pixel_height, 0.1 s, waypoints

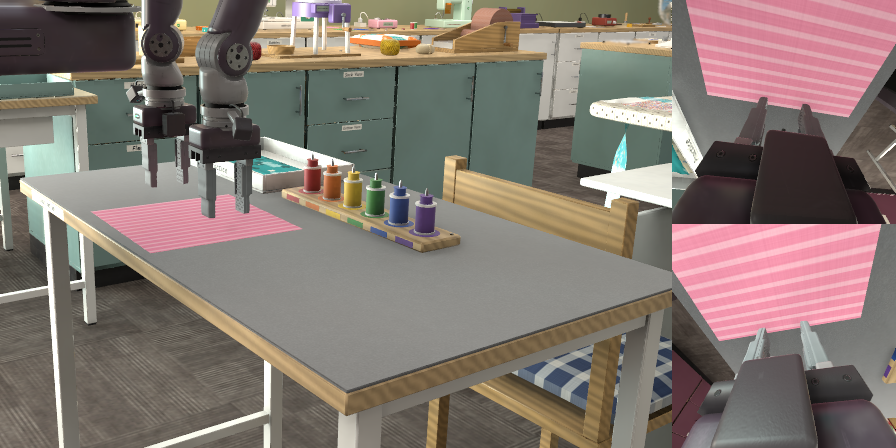R -156 329 1230, 0 100 0, 83 0 56, 46. L -278 329 1408, 0 100 0, -83 0 -56, 46. Base. Camera 378, 1 28 96, 100 -3 0

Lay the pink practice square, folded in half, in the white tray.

R225220026 L167190026500500500500 B500500500
